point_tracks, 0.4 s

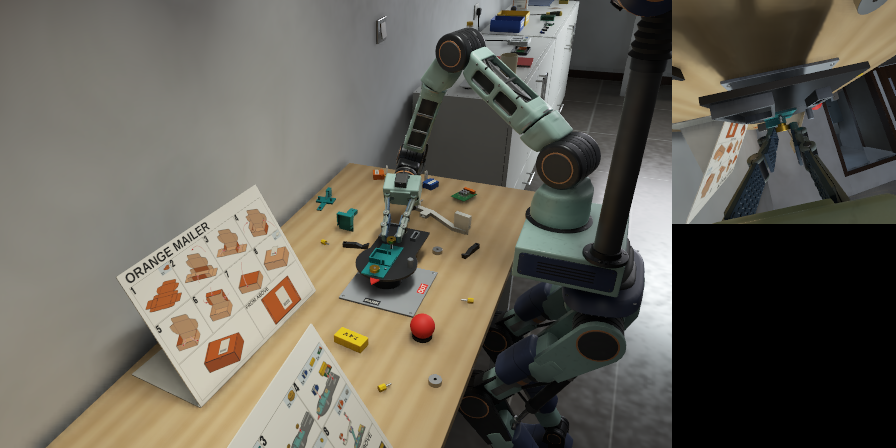R 143 22 1468, -24 76 -61, 96 9 -26, 23. Base. Camera 865, -4 -86 -50
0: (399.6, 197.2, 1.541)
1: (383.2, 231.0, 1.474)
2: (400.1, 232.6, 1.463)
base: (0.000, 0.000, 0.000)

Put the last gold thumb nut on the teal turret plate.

0: (399.5, 198.9, 1.543)
1: (387.7, 233.5, 1.473)
2: (395.5, 234.3, 1.468)
